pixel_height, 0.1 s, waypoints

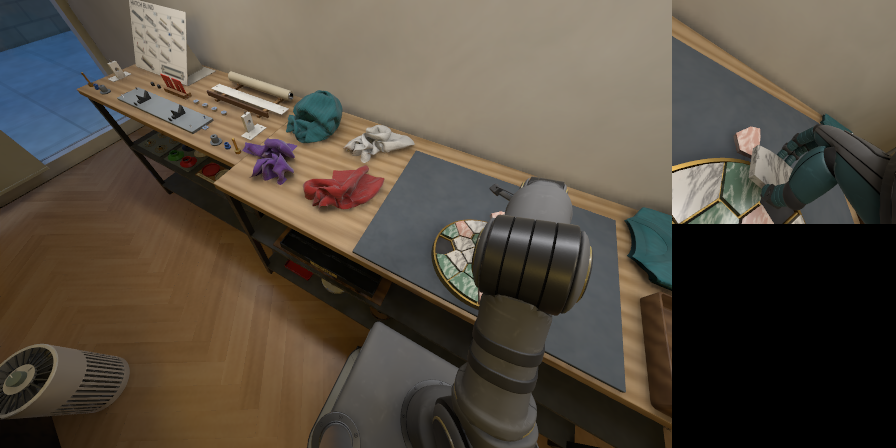R 486 550 381, -1 100 1, 89 0 45, 36, tips 13 16 104, 17 63 105, 3 64 105. Base. Camera 636, 0 82 57, 100 0 0

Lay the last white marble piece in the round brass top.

R524233081499530499486t500510498i500494499m500495499 B500500500
